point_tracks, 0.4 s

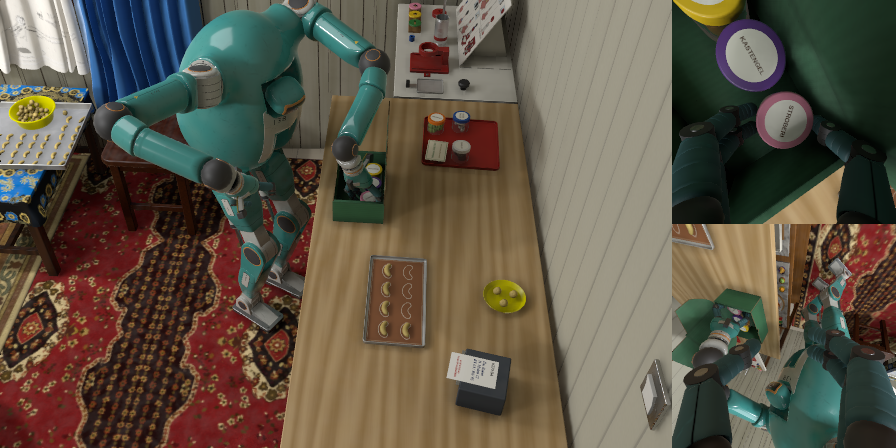R -200 -72 1919, 32 18 93, -93 23 27, 52, tips 0 -35 146, 12 34 147, -12 34 147. L 97 -70 2203, 31 58 75, 77 31 -56, 57, tips 0 37 145, 12 -37 147, -12 -37 147. Base. Camera 1573, 0 -70 -71
0: (237.7, 184.9, 1.807)
1: (270.5, 191.9, 1.909)
2: (245.5, 198.6, 1.929)
3: (0.000, -0.035, 0.146)
4: (0.012, 0.034, 0.147)
5: (-0.012, 0.034, 0.147)
10: (356.0, 174.0, 2.113)
11: (378.0, 203.2, 2.182)
12: (357.5, 195.7, 2.225)
13: (0.000, 0.037, 0.145)
14: (0.012, -0.037, 0.147)
15: (-0.012, -0.037, 0.147)
base: (0.000, 0.000, 0.000)

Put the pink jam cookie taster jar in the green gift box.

0: (237.6, 184.8, 1.807)
1: (270.5, 191.9, 1.909)
2: (245.4, 198.6, 1.929)
10: (355.8, 165.6, 2.091)
11: (378.2, 195.3, 2.160)
12: (357.1, 187.8, 2.204)
13: (0.000, 0.038, 0.146)
